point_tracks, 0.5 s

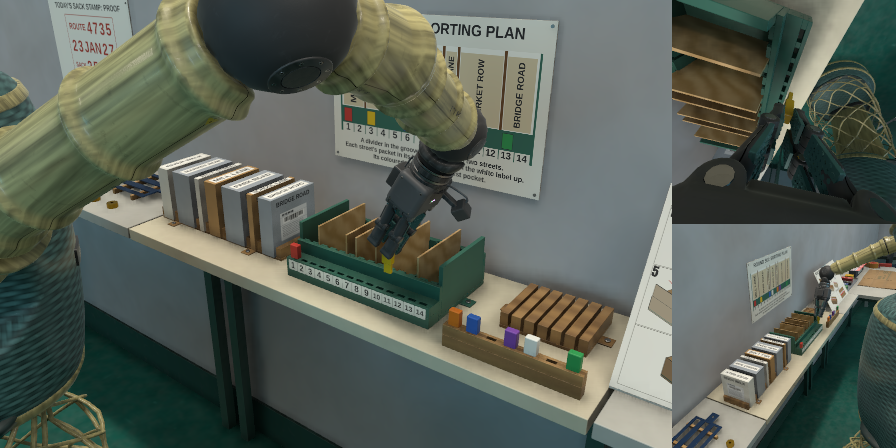R 85 26 1038, -37 68 64, -63 32 -71, 11. Base. Camera 585, -3 -92 -40
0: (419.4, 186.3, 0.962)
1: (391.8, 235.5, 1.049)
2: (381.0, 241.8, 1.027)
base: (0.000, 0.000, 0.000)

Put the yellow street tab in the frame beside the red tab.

0: (356.9, 170.9, 1.041)
1: (334.0, 218.5, 1.125)
2: (326.8, 222.1, 1.111)
